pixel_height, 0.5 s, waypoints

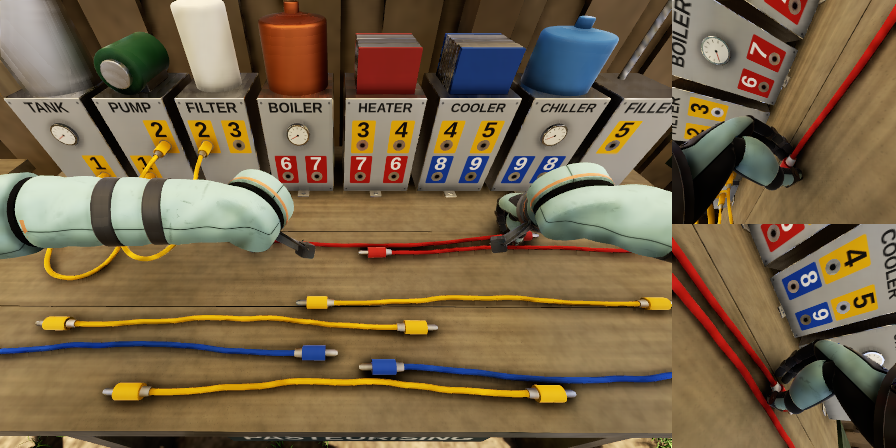R 314 379 351, 34 94 6, -3 -5 100, 21, tips 11 23 105, 18 56 105, 4 56 105. L -143 380 339, -34 94 5, 2 6 -100, 22, tips 12 -22 105, 17 -57 106, 3 -56 105. Base. Head 0 27. Camera 393, 0 71 70, 100 0 0

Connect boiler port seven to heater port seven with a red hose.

R509233012500500500488t501504500i500491500m500494500 L255239011499500500489t501497500i500512500m500505500 B500500500 E500500
